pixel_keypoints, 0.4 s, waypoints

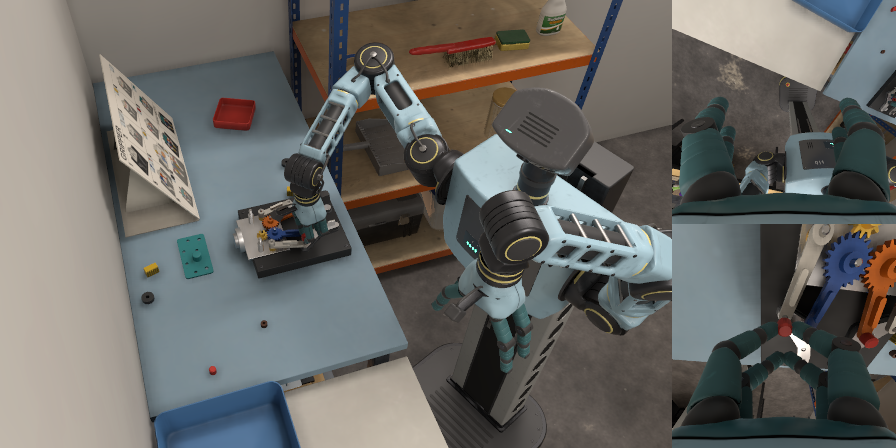R -58 22 1677, 5 62 78, -43 -69 58, 11, tips 18 -12 130, 19 15 131, -19 6 128, -19 -6 128. L 207 147 989, -2 65 76, -65 -59 48, 112, tips 19 66 131, 19 -66 131, -19 -66 131, -19 66 131. Base. Camera 1375, 2 -65 -76

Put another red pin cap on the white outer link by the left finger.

R471468504477518506474510502t500508497i500488495m500495498r500505498 L658577500609607500677697500
